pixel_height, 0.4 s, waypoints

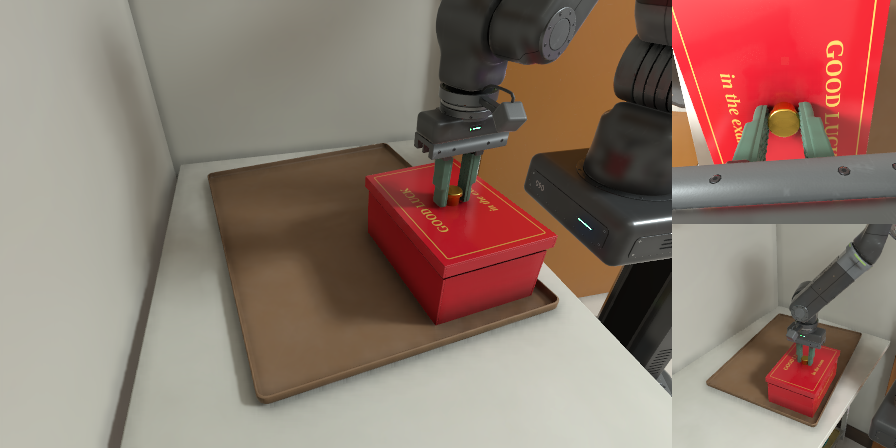R 158 308 504, 0 100 0, -94 0 -34, 27. Base. Camera 433, -1 58 82, 100 2 0

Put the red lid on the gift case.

R449205106500500500491
